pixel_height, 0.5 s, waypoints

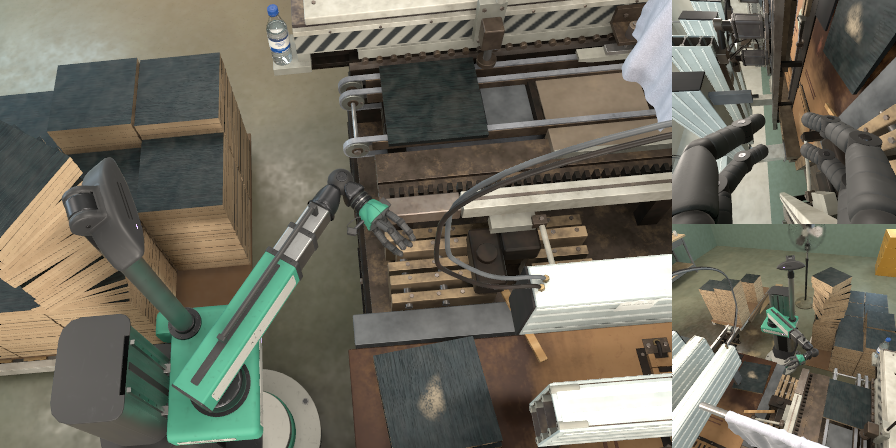R 75 1562 719, 68 16 -71, -11 99 12, 36, tips 18 -26 147, 18 26 146, -18 26 146, -18 -26 146. Camera 1867, -6 89 45, 100 7 0

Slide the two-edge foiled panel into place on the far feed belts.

R392198344488474486500t500500500i500500500m500500500r500500500
